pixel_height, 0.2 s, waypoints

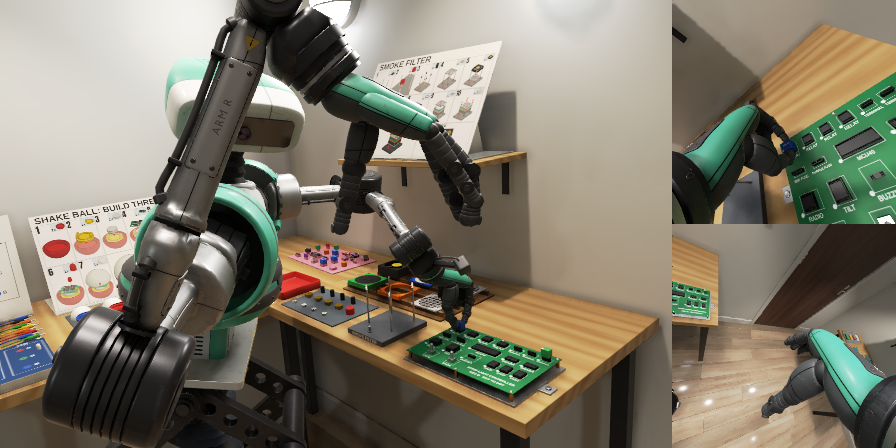R 54 102 471, 0 100 -1, 100 0 6, 96, tips 15 -12 123, 21 106 124, 4 106 125, -13 107 122, -28 104 102. L 218 441 978, 5 100 5, -77 7 -64, 7, tips 15 -32 123, 16 -63 125, 7 -45 63, -11 -43 56, -22 -42 51. Base. Camera 486, -2 21 98, 100 9 0

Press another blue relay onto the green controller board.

R401215384 L458316053500500500501t500500500i500500500m500500500r500500500l500500500 B500500500
